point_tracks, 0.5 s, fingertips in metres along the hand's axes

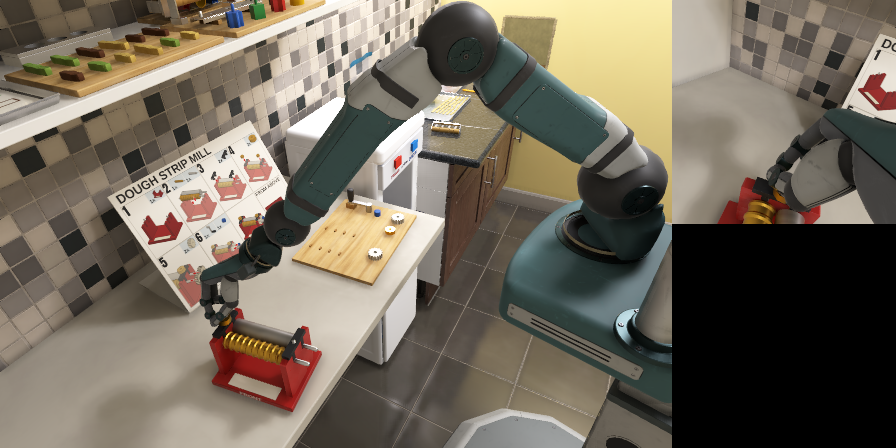R -212 173 805, -14 96 25, -87 -23 43, 0, tips 22 48 119, 19 51 123, 7 45 62. Base. Camera 1585, -8 -80 -59
0: (221.9, 256.4, 0.775)
1: (221.2, 321.0, 0.801)
2: (212.8, 317.4, 0.809)
3 thumb: (0.022, 0.048, 0.119)
4 index: (0.019, 0.051, 0.123)
5 middle: (0.007, 0.045, 0.062)
base: (0.000, 0.000, 0.000)

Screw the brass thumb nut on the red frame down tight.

0: (223.9, 256.1, 0.777)
1: (223.6, 320.6, 0.803)
2: (215.1, 317.0, 0.811)
3 thumb: (0.018, 0.056, 0.115)
4 index: (0.020, 0.033, 0.115)
5 middle: (0.007, 0.045, 0.063)
base: (0.000, 0.000, 0.001)
